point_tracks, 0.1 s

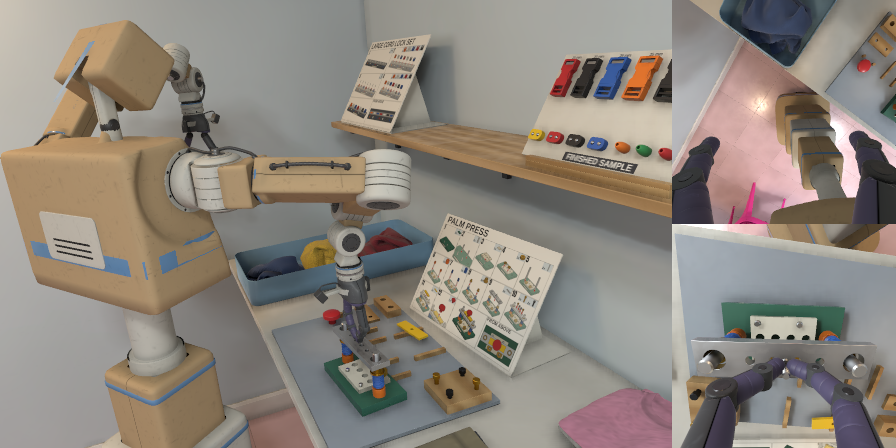R 48 248 1174, 12 94 33, -41 -26 87, 0, tips 0 -7 145, 0 10 145. L -375 -161 1481, 10 95 30, 83 9 -55, 126, tips 0 75 146, 0 -74 147. Base. Camera 1497, -10 -95 -30
0: (350.9, 286.3, 1.134)
1: (358.7, 336.6, 1.165)
2: (354.7, 332.5, 1.183)
3: (0.000, -0.007, 0.145)
4: (0.000, 0.010, 0.145)
10: (194.1, 122.9, 1.445)
11: (220.3, 166.6, 1.442)
12: (184.2, 165.1, 1.521)
13: (0.000, 0.075, 0.146)
14: (0.000, -0.074, 0.147)
base: (0.000, 0.000, 0.000)

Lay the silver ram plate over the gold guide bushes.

0: (351.8, 286.5, 1.133)
1: (359.5, 336.8, 1.164)
2: (355.5, 332.8, 1.182)
3: (0.000, 0.008, 0.137)
4: (0.000, -0.015, 0.132)
10: (194.1, 122.9, 1.445)
11: (220.4, 166.6, 1.442)
12: (184.3, 165.1, 1.521)
